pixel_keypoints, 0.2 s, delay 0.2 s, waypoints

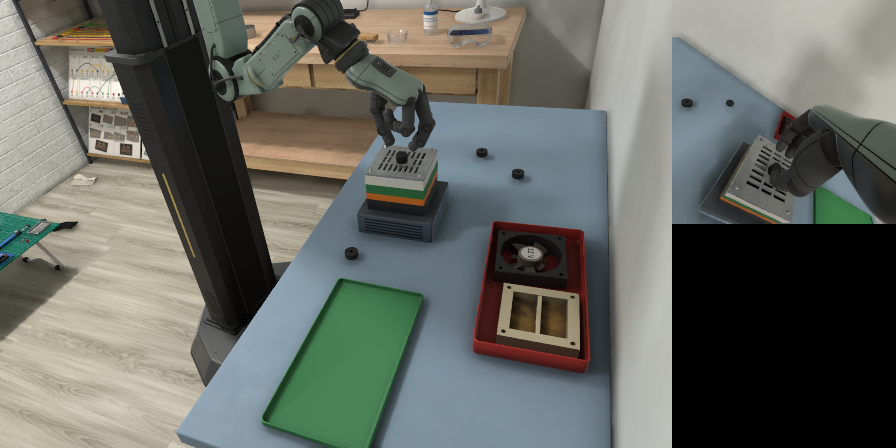R 124 -161 938, 16 79 59, 89 14 -43, 31, tips 19 31 149, 31 81 150, 8 81 150, -13 48 77. Camera 623, -12 -79 -60

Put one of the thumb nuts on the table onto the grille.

R590254549578344544607345547t500497500i500503500m501504500r500500502
